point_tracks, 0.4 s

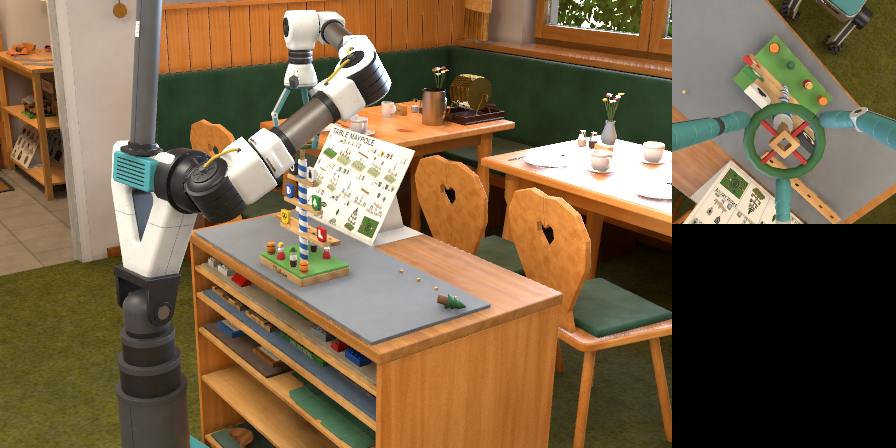R -87 -206 2199, 0 95 33, -77 -20 60, 71, tips 0 -41 199, 36 21 199, -37 20 199. Base. Camera 1628, 0 -95 -32
0: (300.0, 95.1, 2.160)
1: (314.3, 144.7, 2.172)
2: (287.6, 139.4, 2.227)
3: (0.000, -0.041, 0.199)
4: (0.036, 0.021, 0.199)
5: (-0.037, 0.020, 0.199)
base: (0.000, 0.000, 0.000)

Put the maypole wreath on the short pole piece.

0: (300.5, 97.7, 2.161)
1: (312.3, 146.8, 2.178)
2: (290.2, 142.2, 2.223)
3: (0.000, -0.033, 0.198)
4: (0.026, 0.015, 0.197)
5: (-0.026, 0.014, 0.197)
